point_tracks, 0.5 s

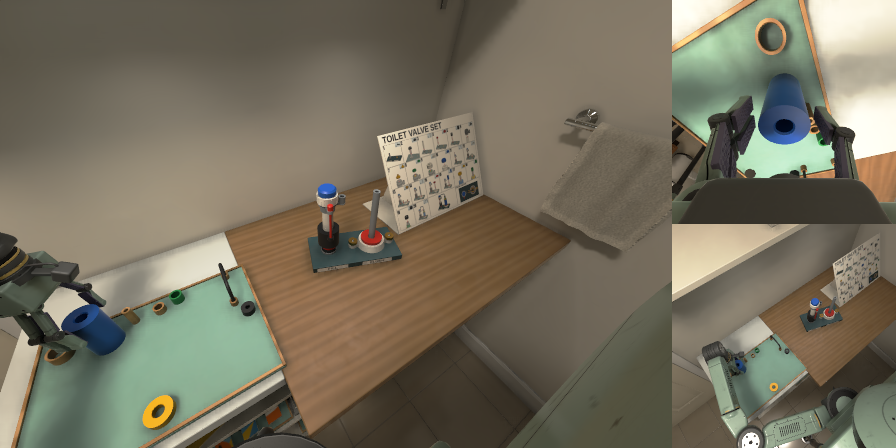R -476 183 482, 14 75 65, -14 -64 76, 74. Base. Camera 1343, 0 -76 -64
0: (22.6, 282.3, 0.404)
1: (65.4, 345.3, 0.446)
2: (96.1, 298.8, 0.518)
base: (0.000, 0.000, 0.000)

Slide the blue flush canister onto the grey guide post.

0: (22.7, 282.3, 0.404)
1: (69.7, 338.8, 0.455)
2: (92.8, 303.8, 0.509)
